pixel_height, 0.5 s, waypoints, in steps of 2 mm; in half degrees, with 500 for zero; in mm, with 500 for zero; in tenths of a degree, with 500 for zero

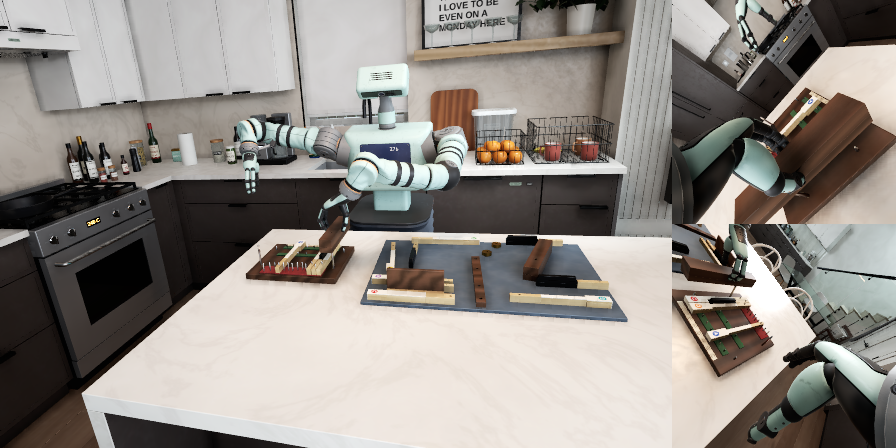R -300 329 1398, 0 100 0, -3 0 -100, 81, tips 13 -10 103, 20 89 104, 5 90 105. L -34 415 1169, -2 100 -1, 97 2 -26, 31, tips 13 -18 104, 20 -61 105, 6 -62 105. Base. Camera 1450, -3 33 95, 100 8 0

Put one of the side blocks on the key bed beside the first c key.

R253186561t500500499i500500500m500500500 L335230513501500500485t501485497i499509498m500507498 B500500500
